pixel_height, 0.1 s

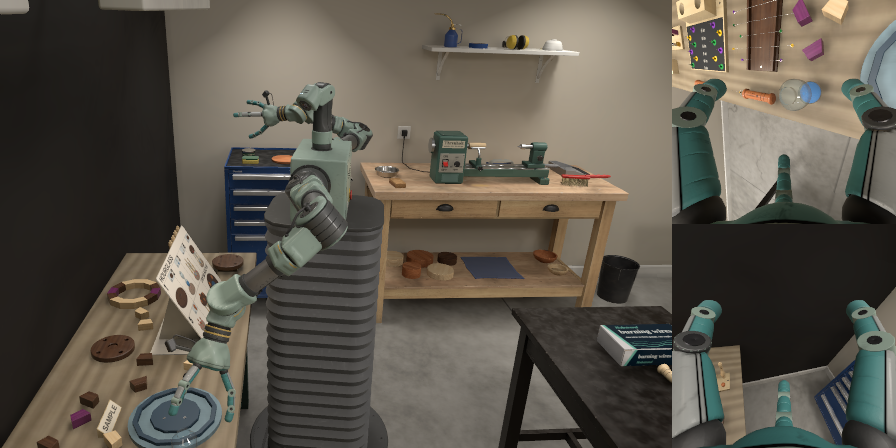R -355 427 2240, -95 19 27, 31 29 90, 142, tips 0 -82 147, 71 41 147, -71 41 147. L -280 819 956, -23 82 -52, -63 29 72, 138, tips 0 77 147, 66 -38 147, -66 -38 147. Base. Camera 1014, 1 37 93, 100 -4 0

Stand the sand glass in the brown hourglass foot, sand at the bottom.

R245117587500500500500 L193410188500500500491t500491500i493504500m507504500
